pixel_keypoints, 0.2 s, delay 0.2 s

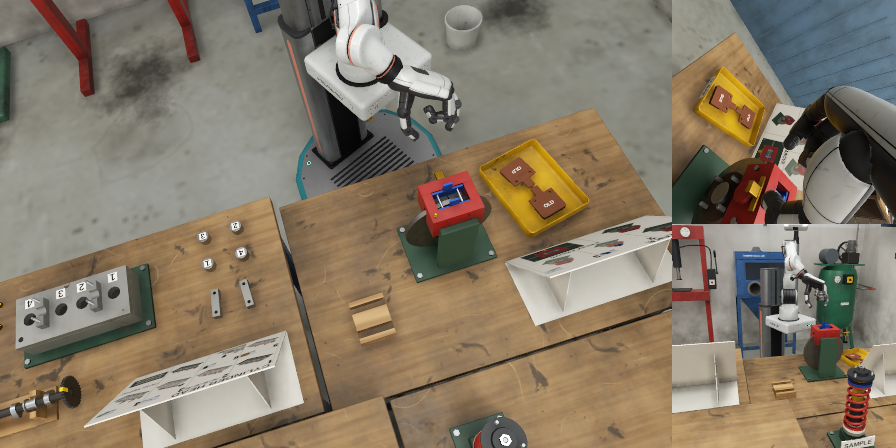R 232 -225 1275, 23 77 59, 96 -28 -1, 41, tips 21 24 169, 21 109 171, 8 62 106, -14 57 94, -31 55 84. Camera 1440, -14 -44 -89

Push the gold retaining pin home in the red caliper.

done
